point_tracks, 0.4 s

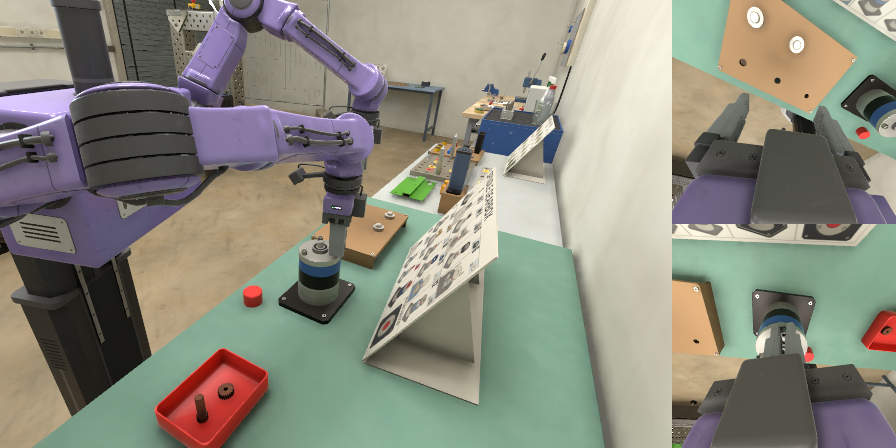R 3 46 676, -6 89 46, -17 45 -88, 9. L 61 -139 905, -7 88 46, -17 45 -88, 94. Base. Camera 488, 7 -88 -46
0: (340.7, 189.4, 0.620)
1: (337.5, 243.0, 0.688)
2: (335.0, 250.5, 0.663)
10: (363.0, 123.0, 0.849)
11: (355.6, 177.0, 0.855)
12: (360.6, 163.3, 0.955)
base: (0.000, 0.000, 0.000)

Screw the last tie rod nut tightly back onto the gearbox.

0: (341.0, 189.5, 0.621)
1: (340.4, 245.3, 0.681)
2: (332.3, 248.1, 0.670)
10: (363.1, 123.0, 0.849)
11: (355.6, 177.0, 0.854)
12: (360.6, 163.3, 0.954)
